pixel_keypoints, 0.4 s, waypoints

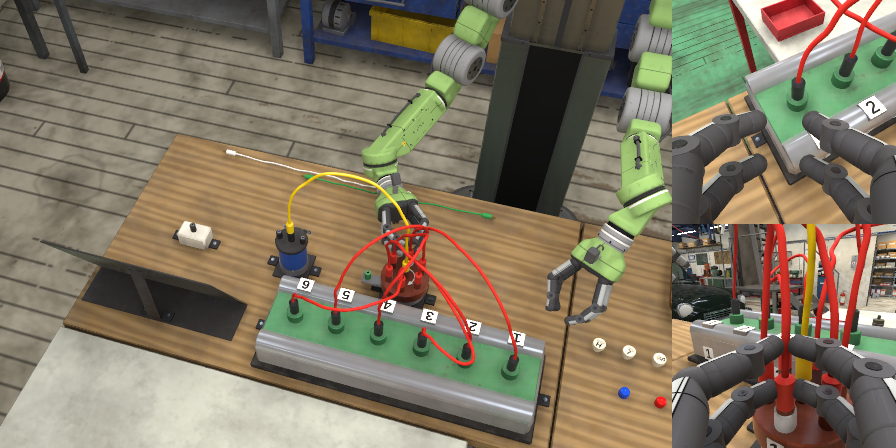R 157 46 1611, 22 76 -61, -98 17 -13, 2, tips 19 -7 144, 18 11 146, -18 12 145, -18 -11 145. L 424 162 1416, -50 84 23, -68 -54 49, 25, tips 19 20 147, 18 -21 147, -18 -20 147, -18 20 147. Base. Camera 2252, -2 -61 -79

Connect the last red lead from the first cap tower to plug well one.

R558469502576533503570534504t499538468i500447445m500446447r500554447 L761551499713618501735642499t500500500i500499500m500500500r500500500 B500500500
